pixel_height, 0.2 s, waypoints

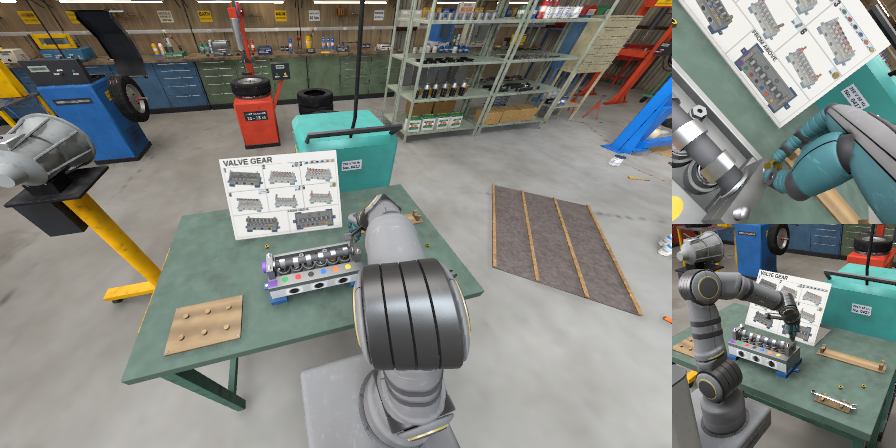R 55 513 470, -1 100 0, -32 0 95, 2, tips 12 28 104, 14 48 105, 5 38 53. Base. Camera 652, 0 70 72, 100 0 0

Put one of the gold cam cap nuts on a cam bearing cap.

R353236139501573500498t503509497i501490497m500500500 B500500500
